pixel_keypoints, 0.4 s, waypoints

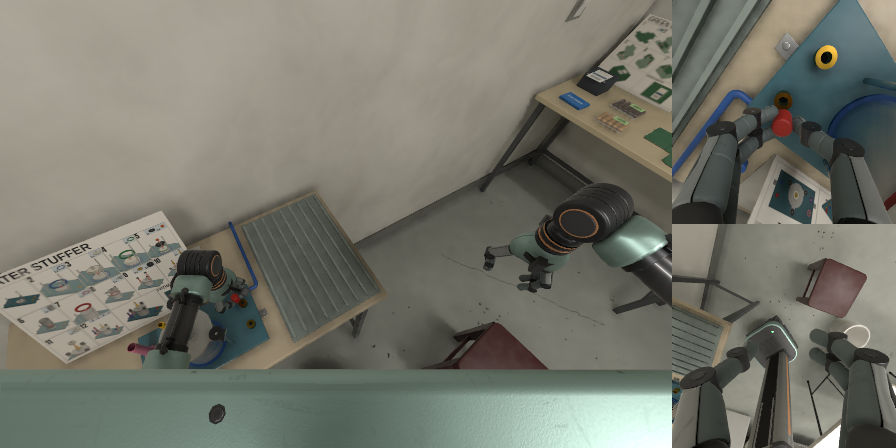R 375 109 597, 0 54 84, 87 42 -27, 56, tips 0 -37 145, 12 36 146, -12 36 146. L -299 218 798, 0 54 84, -34 79 -51, 12, tips 0 15 145, 12 -14 147, -12 -12 146. Base. Head 0 57. Camera 1654, 0 -54 -84

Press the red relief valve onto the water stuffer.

R703535500650559502689586499t500499500i500500500m500500500 L387589499399615503403606495t500487495i500513495m500508497 B500500500
